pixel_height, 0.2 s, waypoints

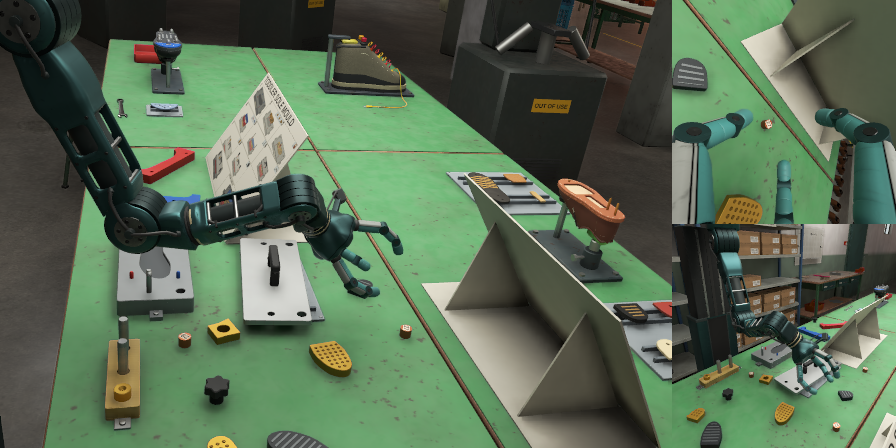R 146 611 1079, 81 57 12, 41 -40 -82, 83, tips 0 -49 152, 43 25 152, -43 25 152. Base. Camera 746, 5 44 90, 99 -11 0

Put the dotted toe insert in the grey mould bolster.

R376269133501502503499t500500500i500500501m500500501 B500500500
